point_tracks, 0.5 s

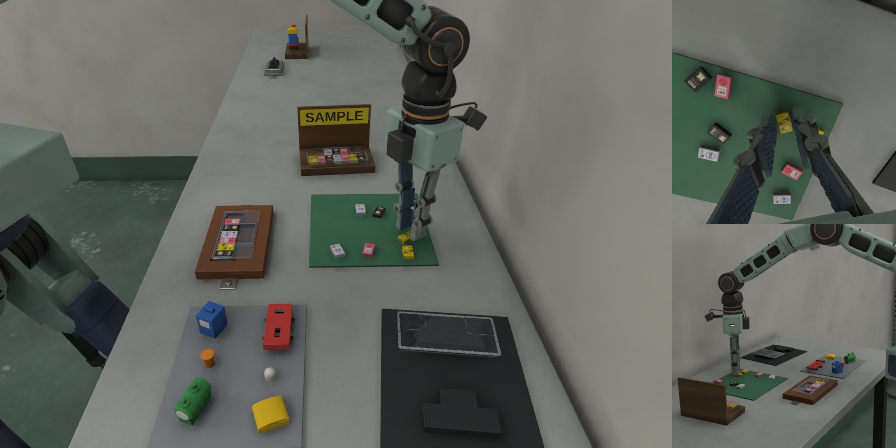R 121 -3 728, 0 80 60, 55 50 -67, 21. Camera 1272, 0 -80 -60
0: (418.9, 154.3, 0.656)
1: (402.3, 214.7, 0.742)
2: (419.3, 227.6, 0.714)

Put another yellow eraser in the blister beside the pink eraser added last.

0: (418.0, 159.7, 0.662)
1: (401.7, 218.9, 0.748)
2: (418.5, 231.9, 0.721)
